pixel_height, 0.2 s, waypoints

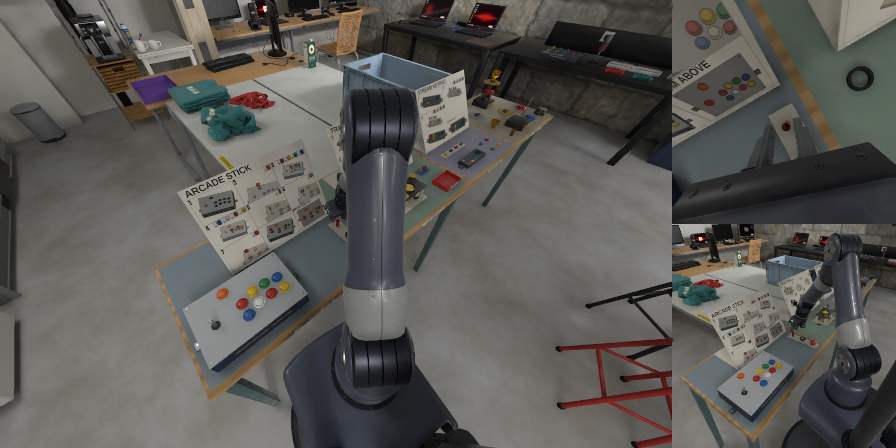R 7 651 580, -16 94 30, 88 0 47, 28. Camera 711, 0 77 64, 100 0 0

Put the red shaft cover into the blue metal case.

R337216059
